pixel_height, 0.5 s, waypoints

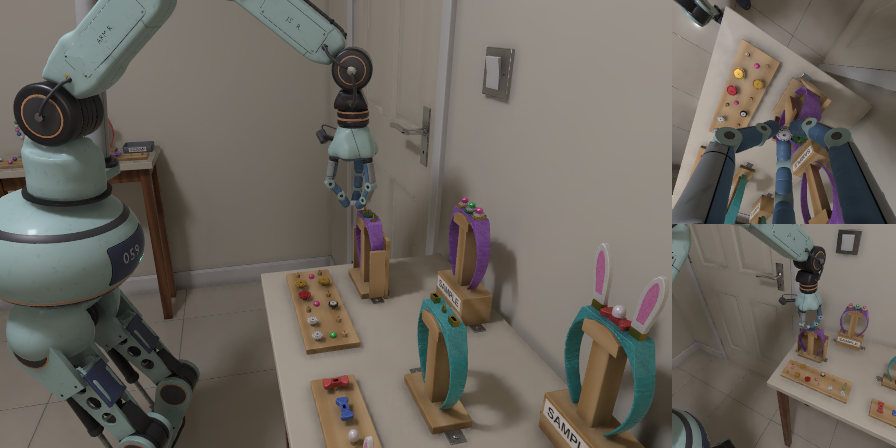R 32 334 922, 1 100 0, 97 -1 23, 15, tips 0 -15 146, 13 8 146, -14 8 146. Base. Camera 526, 0 39 92, 100 1 0

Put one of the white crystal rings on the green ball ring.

R368194204500500500485t500504498i494497497m507497497
